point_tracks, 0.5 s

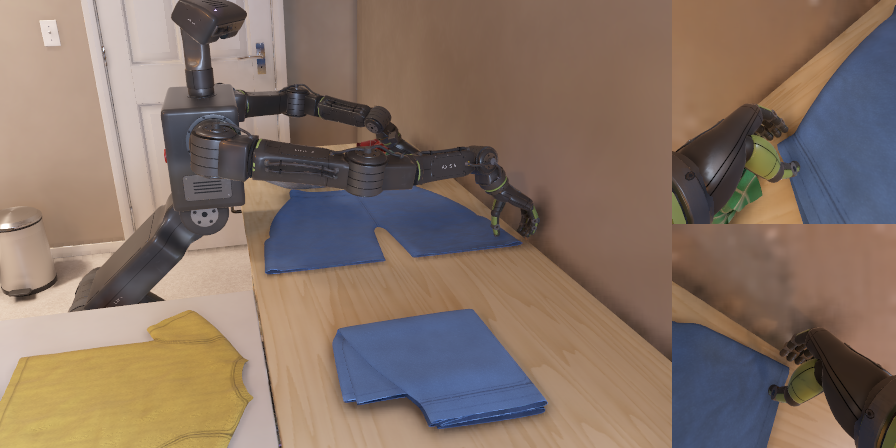R 431 15 1434, 1 91 42, 98 -9 17, 49, tips 15 15 125, 21 79 125, 4 79 125, -12 80 122, -27 82 109. L 230 -135 1802, 1 91 42, -98 9 -18, 50, tips 15 -14 125, 21 -79 125, 4 -79 125, -12 -80 122, -28 -82 109. Base. Camera 1423, -2 -91 -41
0: (514.1, 183.8, 1.384)
1: (495.5, 230.4, 1.428)
2: (521.6, 227.7, 1.440)
3: (0.015, 0.015, 0.125)
4: (0.021, 0.079, 0.125)
5: (0.004, 0.079, 0.125)
6: (-0.012, 0.080, 0.122)
7: (-0.027, 0.082, 0.109)
10: (410.7, 142.5, 1.752)
11: (398.1, 180.6, 1.796)
12: (419.5, 178.9, 1.809)
13: (0.015, -0.014, 0.125)
14: (0.021, -0.079, 0.125)
15: (0.004, -0.079, 0.125)
16: (-0.012, -0.080, 0.122)
17: (-0.028, -0.082, 0.109)
base: (0.000, 0.000, 0.000)

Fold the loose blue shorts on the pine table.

0: (513.9, 186.4, 1.386)
1: (495.3, 232.9, 1.431)
2: (521.4, 230.2, 1.442)
3: (0.015, 0.014, 0.125)
4: (0.021, 0.080, 0.125)
10: (410.7, 144.7, 1.754)
11: (398.1, 182.6, 1.798)
12: (419.4, 180.9, 1.811)
16: (-0.012, -0.081, 0.122)
17: (-0.027, -0.083, 0.109)
